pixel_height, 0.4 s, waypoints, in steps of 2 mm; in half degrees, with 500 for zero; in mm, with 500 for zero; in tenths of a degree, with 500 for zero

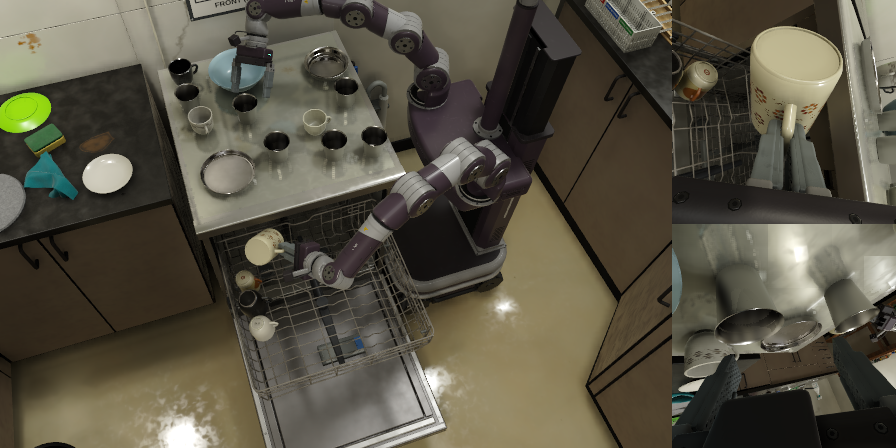R -250 1271 1239, -14 71 -69, 91 -18 -38, 94. L -145 1442 812, -66 46 60, 7 -75 65, 10. Base. Camera 2241, 0 85 53, 100 0 0

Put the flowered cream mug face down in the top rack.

R247082482518500515500 L265248367464503506490 B500500500
